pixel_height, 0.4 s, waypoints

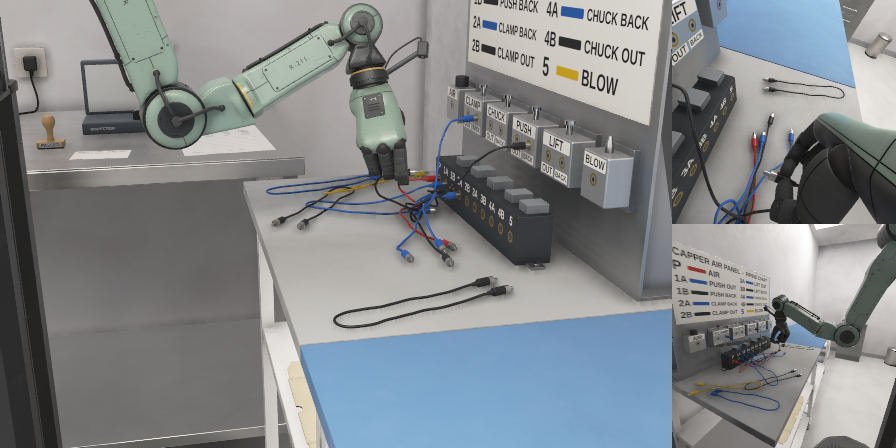R 110 372 1359, 25 92 32, -3 33 -94, 0, tips 22 43 128, 25 66 130, 8 54 76, -13 51 67. Base. Camera 477, 0 32 95, 100 1 0

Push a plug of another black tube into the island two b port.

R425176093500478511500t504522488i503480487m500500501r500500501 B500500500
